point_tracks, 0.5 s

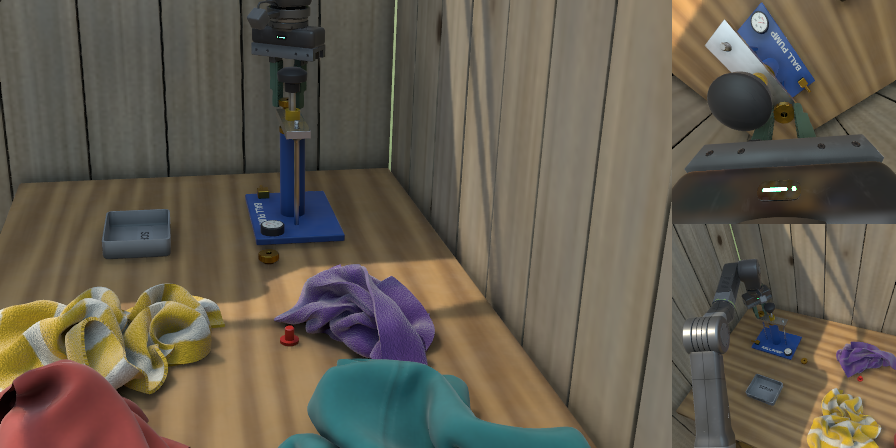R -79 -203 1558, -2 93 36, -91 -17 38, 27. Base. Camera 575, 2 -93 -37
0: (287.4, 25.6, 1.514)
1: (300.1, 100.9, 1.549)
2: (274.4, 97.4, 1.567)
base: (0.000, 0.000, 0.000)

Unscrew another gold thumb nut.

0: (287.3, 25.6, 1.514)
1: (298.1, 97.5, 1.570)
2: (276.4, 101.0, 1.545)
